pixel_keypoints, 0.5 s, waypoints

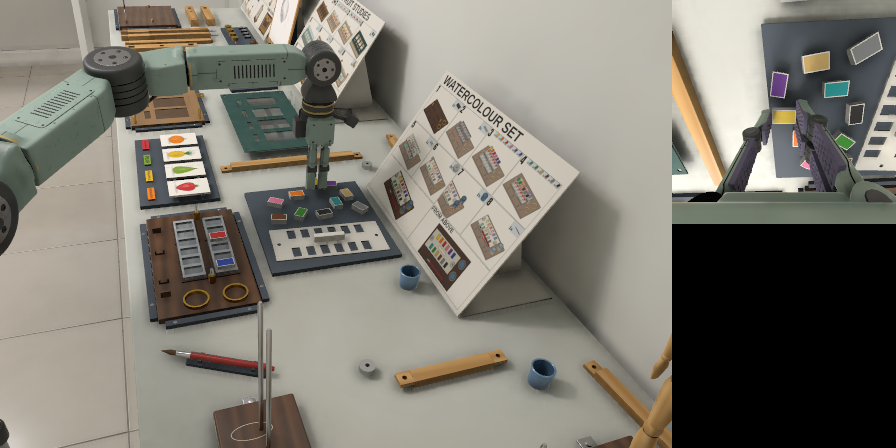R -47 -102 1212, -7 81 58, 26 57 -78, 29. Base. Camera 667, 7 -81 -58

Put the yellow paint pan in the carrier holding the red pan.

R453339444440413440455427454 B500500500
